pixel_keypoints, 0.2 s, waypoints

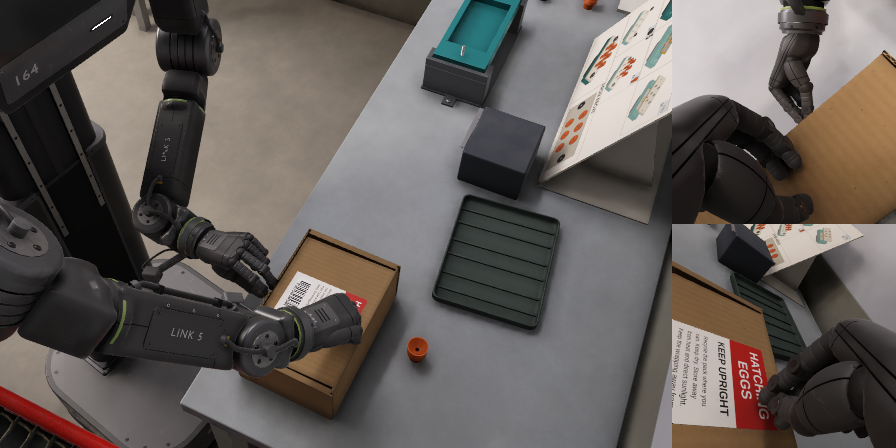R 6 144 981, 21 44 87, 81 -58 10, 0, tips 13 42 102, 21 43 106, 4 33 101, -8 37 46, -18 36 42. L -108 98 1070, 71 68 21, -48 24 84, 19, tips 13 -23 104, 20 -55 105, 5 -55 105, -9 -34 55, -18 -33 50. Base. Camera 989, 0 -58 -82

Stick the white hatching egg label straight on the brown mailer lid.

R473609511489662509501649509t499496500i500498499m500506504r500499503l501498502 L366515500420601502433593498t500500500i500501500m500499500r500500499l500500499 B500500500
